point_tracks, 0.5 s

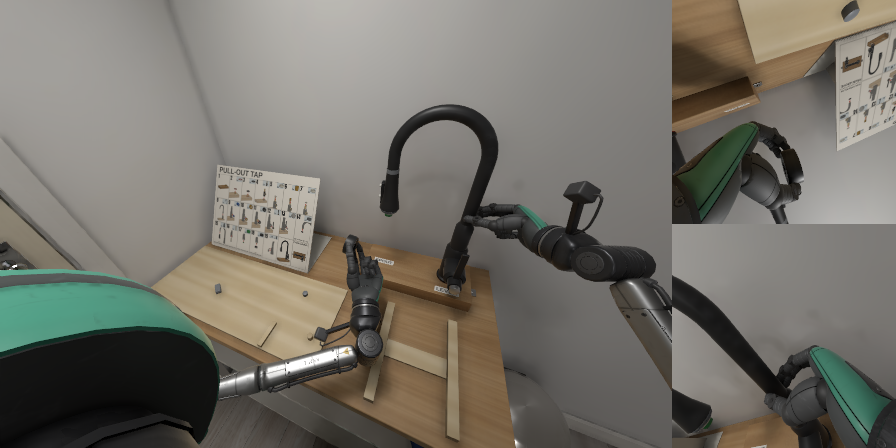R 313 -10 510, -66 0 75, 66 -48 57, 19, tips 27 29 124, 24 63 125, 10 62 124, -10 43 56, -22 42 51. L 43 62 562, -18 -97 16, -30 -10 -95, 45, tips 16 -15 125, 24 -76 125, 6 -75 125, -10 -43 56, -22 -42 51. Base. Head 32 31. Camera 1339, -5 -81 -59
0: (544.4, 218.0, 0.419)
1: (469.9, 222.9, 0.499)
2: (475.2, 214.8, 0.521)
3: (0.027, 0.029, 0.124)
4: (0.024, 0.063, 0.125)
5: (0.010, 0.062, 0.124)
6: (-0.010, 0.043, 0.056)
7: (-0.022, 0.042, 0.051)
10: (361.6, 296.5, 0.543)
11: (348.8, 247.7, 0.531)
12: (354.8, 247.5, 0.593)
13: (0.016, -0.015, 0.125)
14: (0.024, -0.076, 0.125)
15: (0.006, -0.075, 0.125)
16: (-0.010, -0.043, 0.056)
17: (-0.022, -0.042, 0.051)
base: (0.000, 0.000, 0.000)
head: (0.566, 0.547)

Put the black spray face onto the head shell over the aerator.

0: (543.4, 216.9, 0.420)
1: (470.2, 220.2, 0.503)
2: (473.4, 215.4, 0.517)
3: (0.031, 0.071, 0.102)
4: (0.020, 0.042, 0.116)
5: (0.005, 0.041, 0.112)
7: (-0.021, 0.042, 0.051)
10: (350.5, 274.1, 0.585)
11: (375.9, 235.5, 0.555)
12: (372.0, 233.3, 0.604)
13: (0.017, -0.038, 0.120)
14: (0.023, -0.065, 0.124)
15: (0.006, -0.064, 0.122)
16: (-0.010, -0.042, 0.056)
